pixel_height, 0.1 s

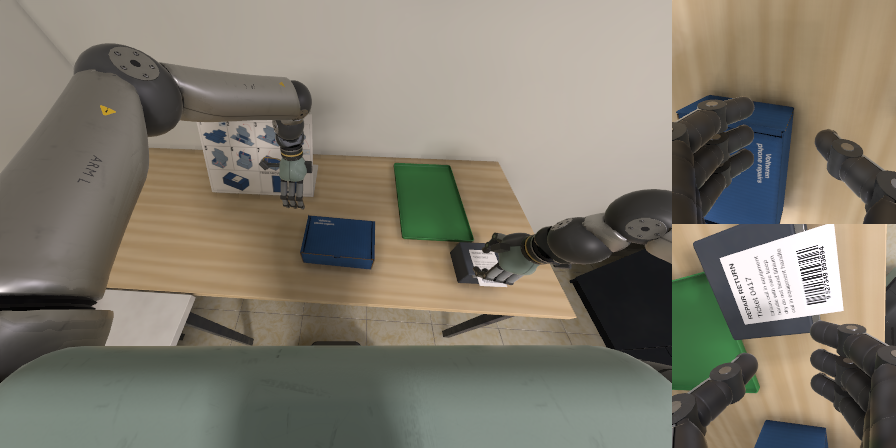R 400 547 250, -1 96 29, -22 28 -94, 39, tips 0 -29 145, 23 28 147, 0 28 147, -23 28 147. L -126 551 471, -3 98 -20, 11 20 97, 46, tips 0 33 145, 23 -31 146, 0 -31 146, -23 -31 147. Base. Head 0 56. Camera 699, 0 83 56, 100 0 0

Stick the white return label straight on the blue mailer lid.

R505274139507482492501t500500500i500500500m500501500r500500500 L296197147500500500500t500500500i500501500m500501500r500501500 B500500500
